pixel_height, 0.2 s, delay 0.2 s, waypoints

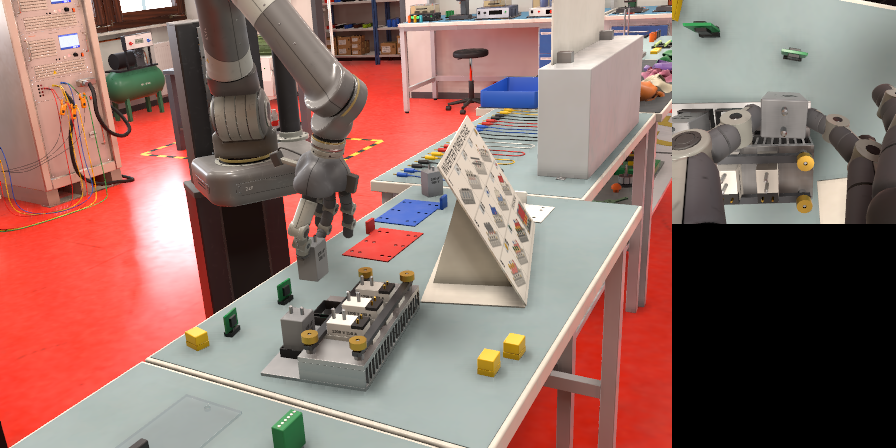R -83 467 1229, -24 96 12, 44 -1 90, 39, tips 0 -33 175, 30 94 176, 0 30 178, -30 95 176. Base. Camera 606, -3 34 94, 100 8 0

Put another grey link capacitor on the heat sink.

R327268099499495500486t500524492i500501500m500465486r500501499 B500500500
